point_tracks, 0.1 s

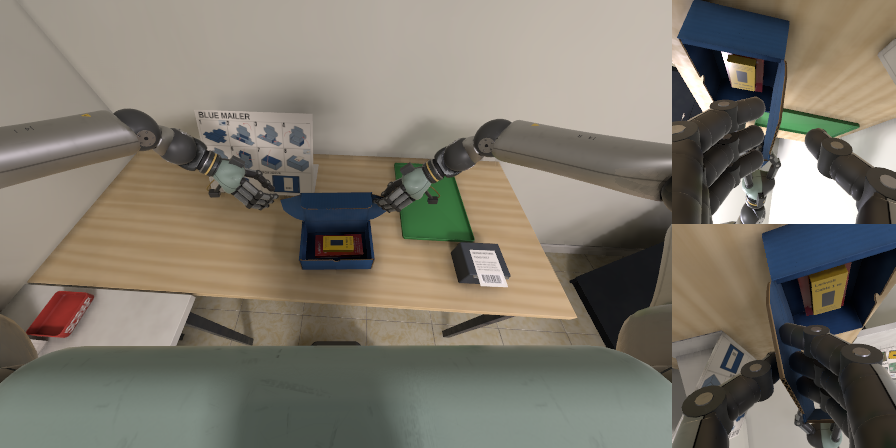R 140 -70 676, -69 41 59, -13 73 -67, 0, tips 0 -6 144, 23 5 146, 0 11 145, -23 15 145. L -193 -88 645, 70 37 61, -12 -79 60, 31, tips 0 25 145, 23 -23 147, 0 -23 147, -23 -23 146. Base. Head 0 56. Camera 697, 0 -56 -83
0: (417.4, 178.7, 0.605)
1: (381.2, 197.6, 0.683)
2: (381.2, 202.0, 0.670)
3: (0.000, -0.006, 0.144)
4: (0.023, 0.005, 0.146)
5: (0.000, 0.011, 0.145)
6: (-0.023, 0.015, 0.145)
10: (226.2, 171.4, 0.571)
11: (268.3, 186.5, 0.660)
12: (267.2, 198.9, 0.629)
13: (0.000, 0.025, 0.145)
14: (0.023, -0.023, 0.147)
15: (0.000, -0.023, 0.147)
16: (-0.023, -0.023, 0.146)
base: (0.000, 0.000, 0.000)
head: (-0.002, 0.977)

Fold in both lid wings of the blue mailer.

0: (417.5, 178.7, 0.605)
1: (381.2, 197.5, 0.683)
2: (381.3, 201.9, 0.669)
3: (0.000, -0.002, 0.142)
4: (0.023, 0.001, 0.144)
5: (0.000, 0.009, 0.144)
6: (-0.023, 0.013, 0.144)
10: (229.7, 174.9, 0.575)
11: (271.0, 188.7, 0.665)
12: (270.4, 201.2, 0.635)
13: (0.000, 0.026, 0.145)
14: (0.023, -0.023, 0.146)
16: (-0.023, -0.022, 0.146)
